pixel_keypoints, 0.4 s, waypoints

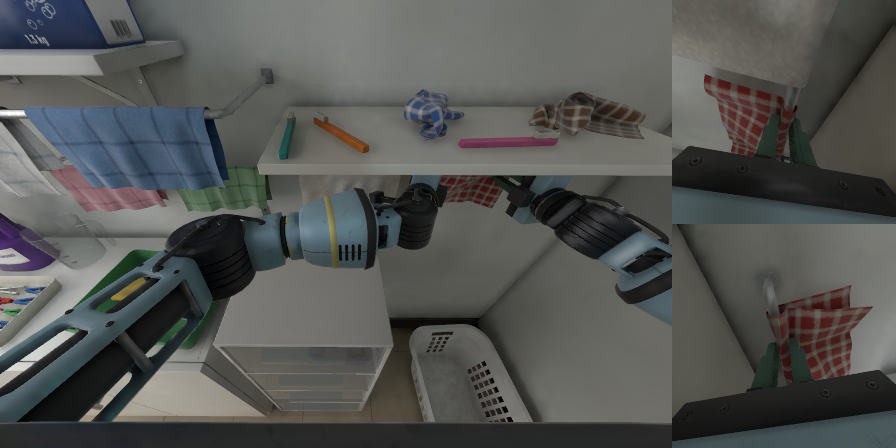R 388 -117 524, -14 -61 78, 1 78 62, 16. L 214 -118 525, 42 -55 72, 4 -78 -62, 15. Base. Head 0 43. Camera 1398, 0 -73 -68

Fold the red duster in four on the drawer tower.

R708465500666415504661433496 L582459501591416506587433497
